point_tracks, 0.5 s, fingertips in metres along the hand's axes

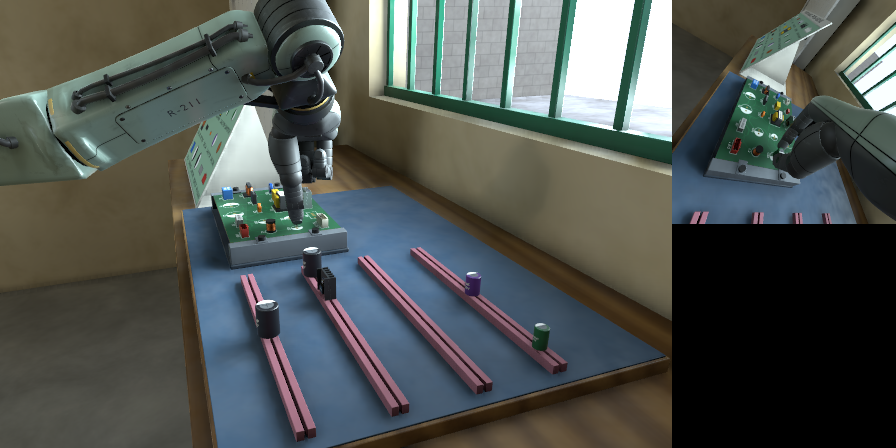R -53 -24 675, 1 90 43, -1 -43 90, 0, tips 20 42 148, 22 69 150, 8 53 78, -13 51 69. Base. Camera 291, -2 -94 -35
0: (291.5, 116.6, 0.623)
1: (295.4, 208.0, 0.666)
2: (296.3, 202.0, 0.684)
3 thumb: (0.020, 0.042, 0.148)
4 index: (0.022, 0.069, 0.150)
5 middle: (0.008, 0.053, 0.078)
6 ring: (-0.013, 0.051, 0.069)
base: (0.000, 0.000, 0.000)

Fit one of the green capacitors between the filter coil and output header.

0: (291.9, 120.6, 0.625)
1: (295.7, 211.4, 0.668)
2: (296.6, 205.4, 0.686)
3 thumb: (0.020, 0.048, 0.147)
4 index: (0.023, 0.063, 0.149)
5 middle: (0.008, 0.053, 0.079)
